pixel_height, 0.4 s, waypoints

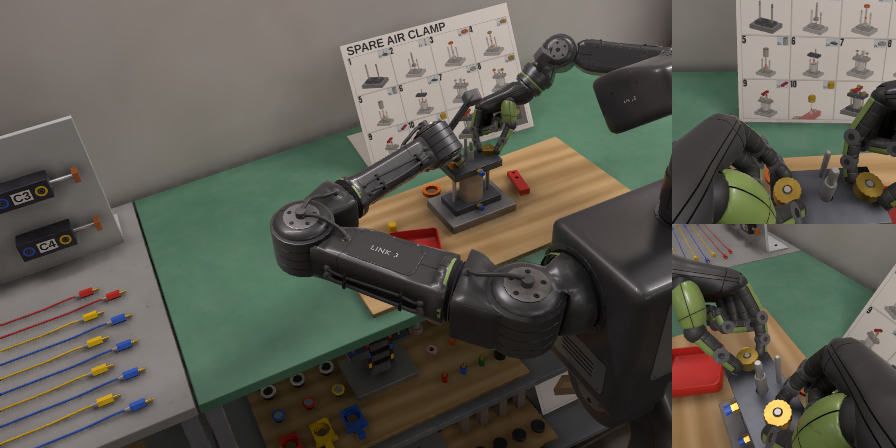R 212 761 1133, -23 79 -56, -92 0 38, 9, tips 16 30 124, 16 64 125, 7 45 63, -10 42 56, -22 42 51. L 139 759 1099, 50 79 35, 57 0 -82, 9, tips 16 -31 124, 15 -64 125, 6 -45 63, -10 -43 56, -22 -42 51. Base. Camera 910, -8 63 77, 99 12 0

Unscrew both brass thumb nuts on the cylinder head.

R488147148500500499511t500491500i500508500m500499505r500498503l500499503 L452159152500499500511t499510500i501491500m500501505r500502502l500501503 B500500500
